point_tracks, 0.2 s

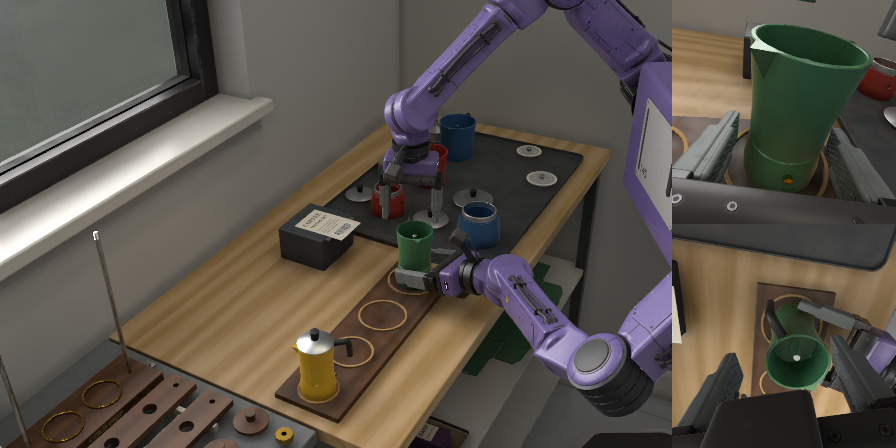R 143 -22 1520, 5 85 53, 97 9 -23, 85. L 156 81 1551, -70 -9 70, 67 -42 61, 81. Camera 940, -5 -85 -52
0: (410.1, 155.0, 1.456)
1: (382.8, 209.1, 1.531)
2: (437.7, 213.6, 1.508)
10: (466.2, 273.3, 1.467)
11: (431.0, 253.5, 1.582)
12: (399.5, 276.9, 1.520)

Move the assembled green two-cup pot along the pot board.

0: (398.5, 141.4, 1.503)
1: (372.1, 195.8, 1.574)
2: (425.8, 195.8, 1.564)
10: (466.1, 265.7, 1.459)
11: (430.8, 246.3, 1.574)
12: (399.1, 269.5, 1.513)
